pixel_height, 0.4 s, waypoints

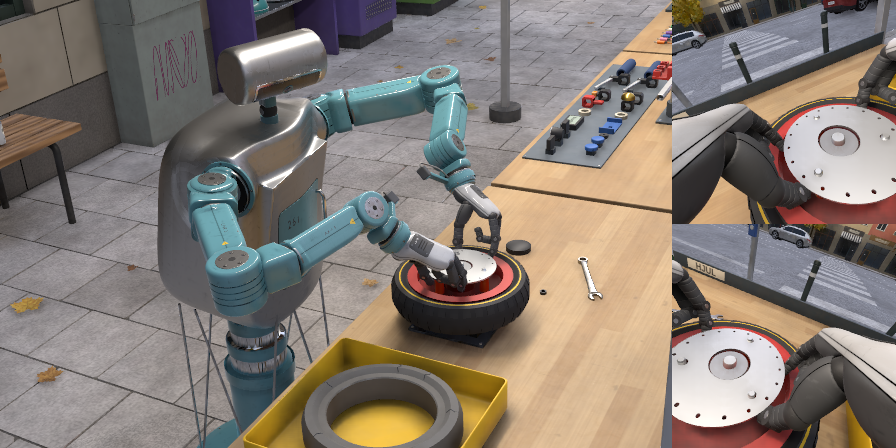R 138 898 1550, 24 91 33, 85 -3 -53, 32, tips 15 14 125, 15 79 126, 6 44 74. L 211 899 1666, -21 90 -38, -85 3 52, 32, tips 15 -14 125, 15 -79 125, 6 -44 75. Base. Camera 1020, -3 44 90, 100 8 0

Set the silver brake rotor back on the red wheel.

R444284116500500500499t502501499i501500500m500500499 L474254115500500500498t502498500i500500501m500500500 B500500500
